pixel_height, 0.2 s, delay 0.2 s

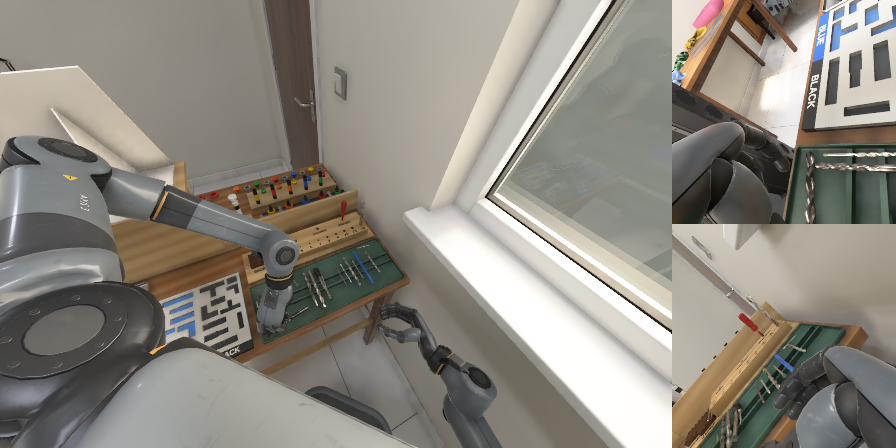R 126 608 209, -95 17 26, 29 16 94, 30, tips 17 23 123, 26 70 125, 6 70 124, -15 70 121. L -147 617 216, 17 98 7, 37 -13 92, 45, tips 17 -4 123, 27 -86 121, 6 -44 75, -13 -40 67. Base. Head 20 48. Camera 666, 0 74 67, 100 0 0

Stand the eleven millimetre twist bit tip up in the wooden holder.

R383318057500500500501t500500500i500500500m500500500r500500500 L282316048495453499475t500482485i499517487m500500500r500500500
